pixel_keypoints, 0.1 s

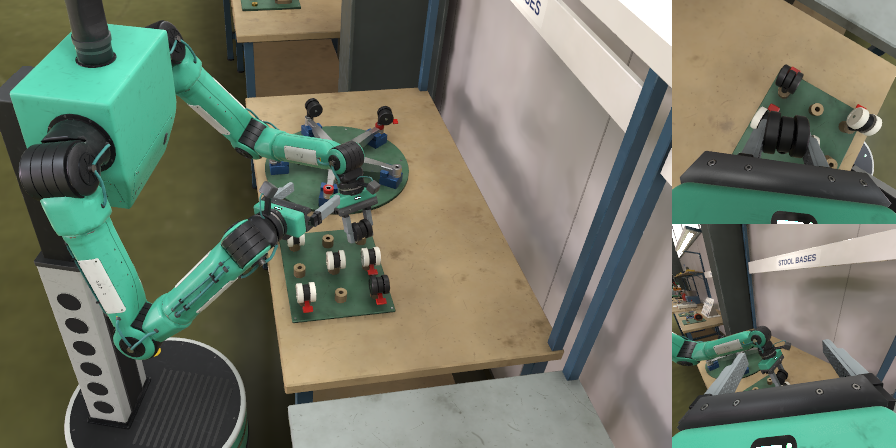R -51 -60 1422, 57 -47 67, 82 24 -52, 110. L 63 28 1761, 18 92 34, -87 31 -38, 45. Base. Camera 1329, 3 -75 -66

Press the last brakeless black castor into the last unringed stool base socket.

R439496500451445500500466500 L519433521522500523537490522 B500500500
